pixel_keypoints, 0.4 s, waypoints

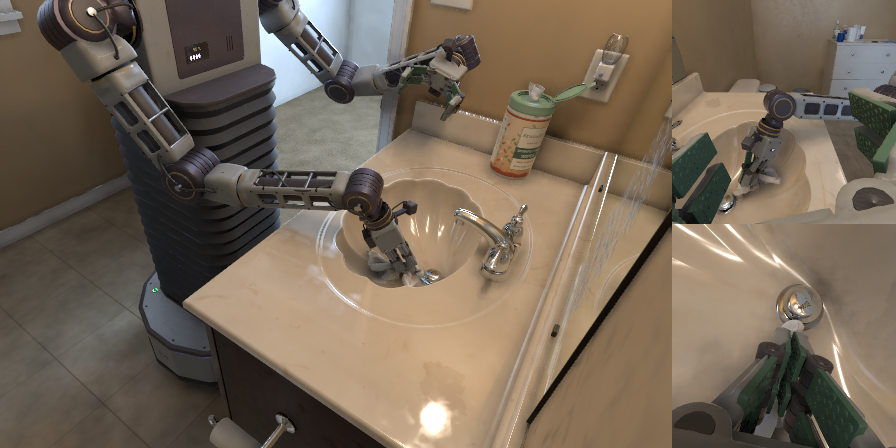R 159 87 975, 45 66 60, 12 62 -77, 2. L 198 -286 951, -56 65 -52, -81 -56 18, 112. Camera 1454, 5 -78 -62

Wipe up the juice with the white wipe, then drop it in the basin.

R547506502564549505568562500 L607276500561291500610334500
